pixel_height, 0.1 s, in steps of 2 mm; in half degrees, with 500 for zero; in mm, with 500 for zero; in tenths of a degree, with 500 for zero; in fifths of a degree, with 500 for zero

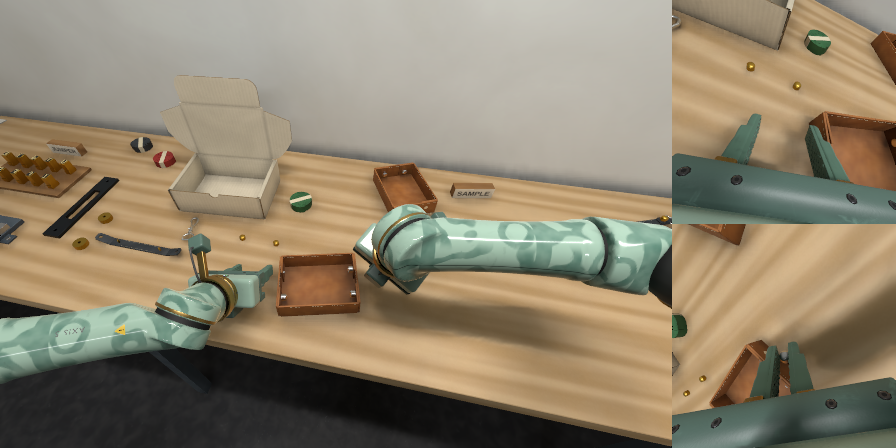R 81 481 324, -4 90 43, 76 31 -57, 12. L -163 513 338, 17 63 76, 99 -13 -11, 54. Base. Head 0 48. Camera 1330, 0 74 67, 100 0 0

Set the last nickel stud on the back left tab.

R364263427482517519488 L256273403500500500500 B500500500
